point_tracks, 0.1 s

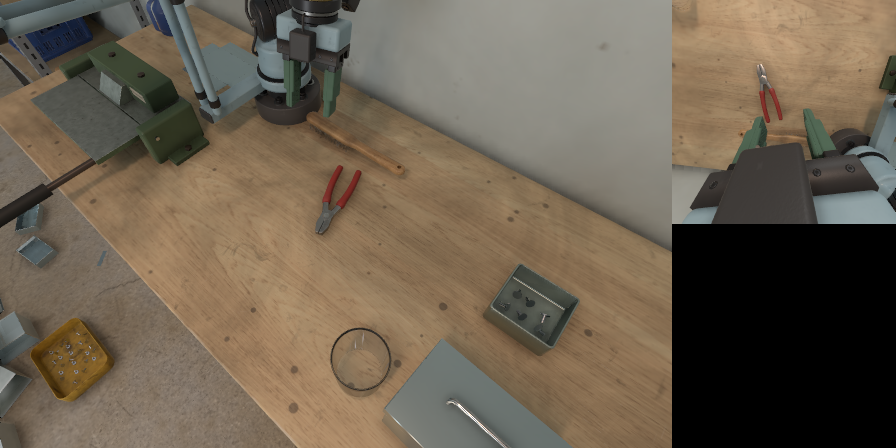R -40 -196 603, -8 72 69, -92 -33 23, 54. Camera 596, -3 -56 -83
0: (313.7, 18.9, 0.519)
1: (331.3, 106.7, 0.594)
2: (289.8, 94.9, 0.611)

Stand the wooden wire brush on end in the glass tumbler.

0: (332.8, 31.5, 0.562)
1: (348.8, 110.6, 0.640)
2: (305.6, 105.7, 0.640)
